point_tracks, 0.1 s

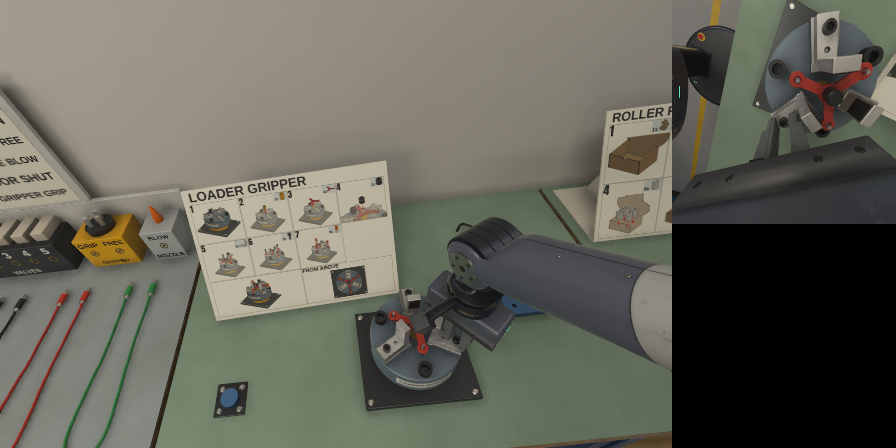R 200 187 557, 10 68 72, -69 -47 55, 17. Base. Camera 683, -10 -68 -72
0: (469.3, 298.7, 0.471)
1: (466.1, 344.0, 0.547)
2: (446.4, 329.4, 0.568)
base: (0.000, 0.000, 0.000)

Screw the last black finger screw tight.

0: (469.3, 298.8, 0.470)
1: (467.8, 339.4, 0.552)
2: (444.5, 333.9, 0.562)
